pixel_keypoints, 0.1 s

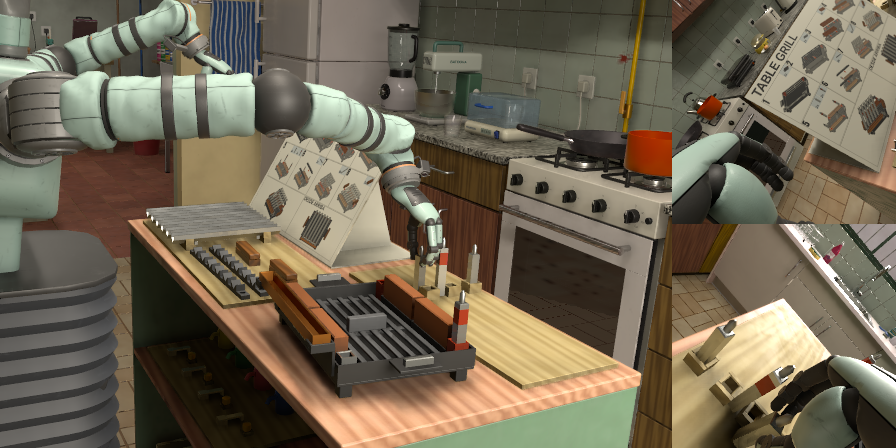R 139 53 1292, -5 96 26, 50 25 -83, 23, tips 12 22 104, 18 57 105, 4 57 105. L -265 -276 1789, -4 96 26, -100 -4 -3, 40, tips 13 -13 104, 18 -65 105, 3 -66 105. Base. Camera 1340, 4 -96 -27

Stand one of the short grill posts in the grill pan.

R589441500576542498590553501t500502500i500499500m500499500 L383235500367315500397317500t500500500i500500500m500500500
